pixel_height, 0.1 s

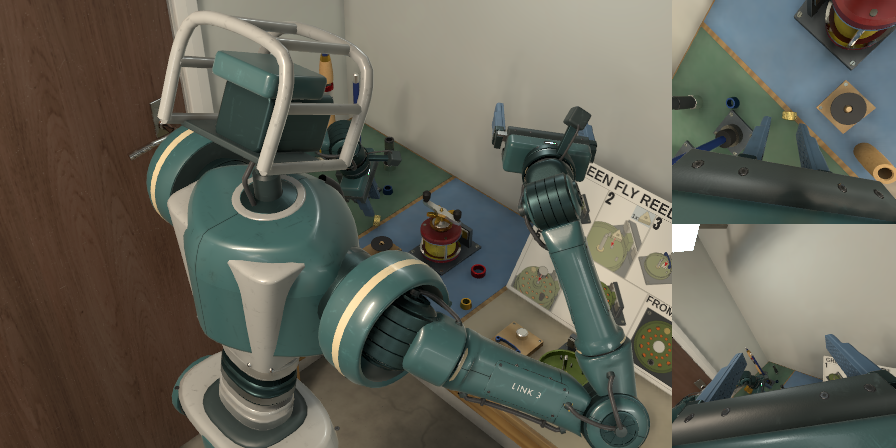R 262 781 1129, 10 7 99, 98 14 -11, 110. L 19 1272 1549, 25 95 20, -30 27 -92, 36. Base. Camera 1336, -3 65 76, 100 4 0

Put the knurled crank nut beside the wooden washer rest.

R540117555 L370201066483460486500 B500500500
